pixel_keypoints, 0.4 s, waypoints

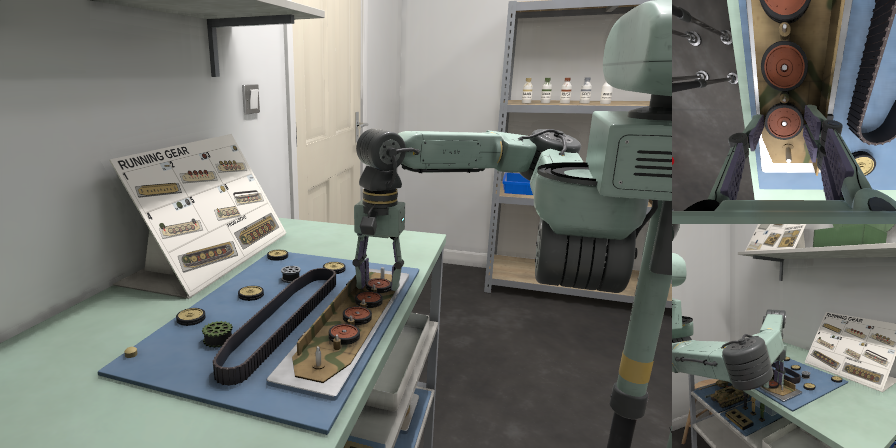R 82 103 938, 1 96 30, -93 -9 35, 51. Base. Camera 417, -1 -96 -29

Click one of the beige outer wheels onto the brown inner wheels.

R542483498563578496521569500 B500500500
